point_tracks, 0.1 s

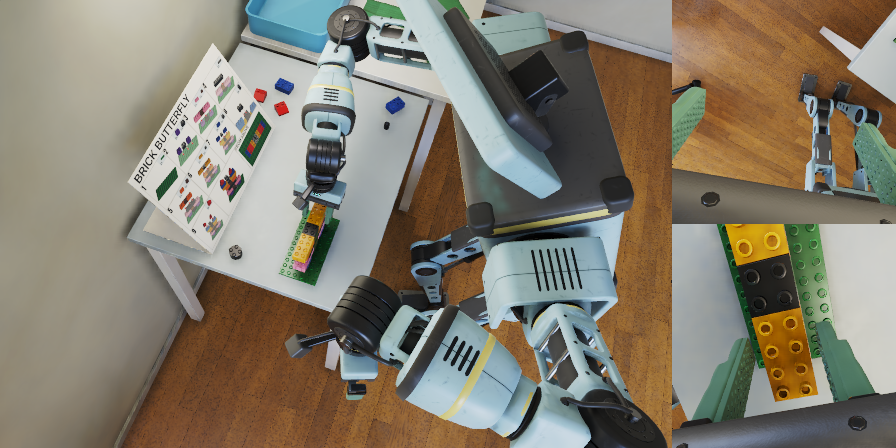R -46 -22 1331, -10 58 81, -94 -31 11, 46. L 25 201 849, -5 45 89, -3 -90 44, 110. Base. Camera 2023, 5 -45 -89
0: (319.6, 181.8, 1.234)
1: (328.7, 218.0, 1.327)
2: (302.9, 209.5, 1.335)
10: (357.6, 332.4, 0.741)
11: (349.3, 312.5, 0.878)
12: (352.7, 397.0, 0.820)
base: (0.000, 0.000, 0.000)

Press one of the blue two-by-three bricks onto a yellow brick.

0: (319.5, 178.0, 1.223)
1: (328.8, 214.8, 1.317)
2: (302.7, 206.3, 1.324)
10: (357.6, 332.5, 0.742)
11: (349.3, 312.5, 0.878)
12: (352.7, 397.0, 0.820)
